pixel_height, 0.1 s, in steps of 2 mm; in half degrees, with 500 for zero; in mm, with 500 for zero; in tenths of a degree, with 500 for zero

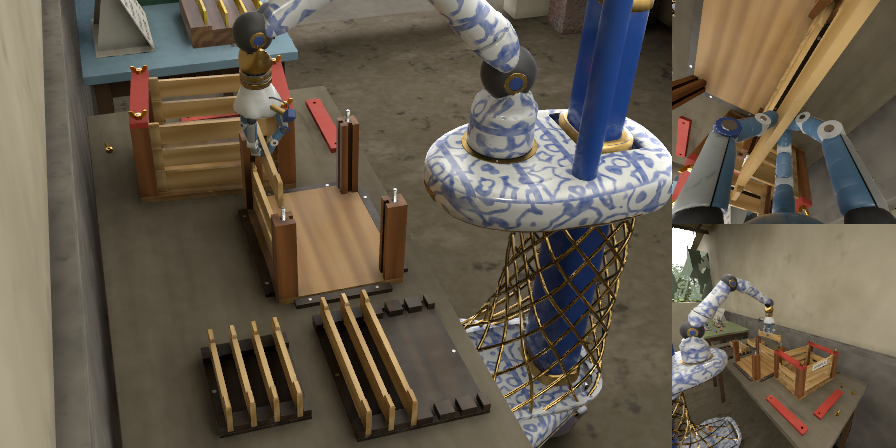R -148 918 1495, 0 100 4, -96 1 -27, 5, tips 0 -16 146, 7 4 145, -7 4 144. Base. Camera 1953, 0 59 80, 100 0 0

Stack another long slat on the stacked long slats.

R260152513502501500495t500520488i496487494m503487495
